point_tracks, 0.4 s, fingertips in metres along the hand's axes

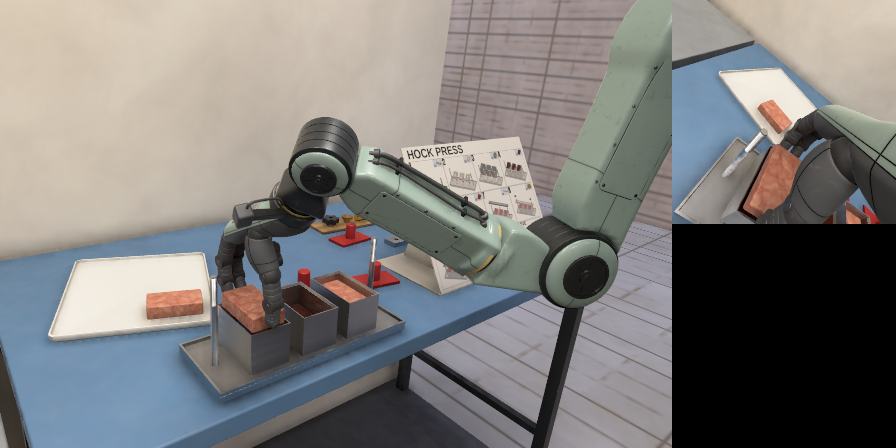R -121 106 717, -7 94 34, -63 -31 72, 86, tips 19 1 149, 30 106 150, 8 106 150, -13 52 67. Base. Camera 448, 6 -94 -33
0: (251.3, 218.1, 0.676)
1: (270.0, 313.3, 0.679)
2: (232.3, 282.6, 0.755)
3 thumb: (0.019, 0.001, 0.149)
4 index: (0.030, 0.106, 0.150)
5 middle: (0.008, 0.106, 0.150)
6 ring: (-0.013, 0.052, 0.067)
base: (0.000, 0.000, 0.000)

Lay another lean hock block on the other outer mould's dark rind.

0: (251.2, 222.1, 0.678)
1: (267.0, 314.6, 0.686)
2: (234.7, 288.0, 0.751)
3 thumb: (0.020, 0.017, 0.150)
4 index: (0.030, 0.098, 0.150)
5 middle: (0.008, 0.098, 0.149)
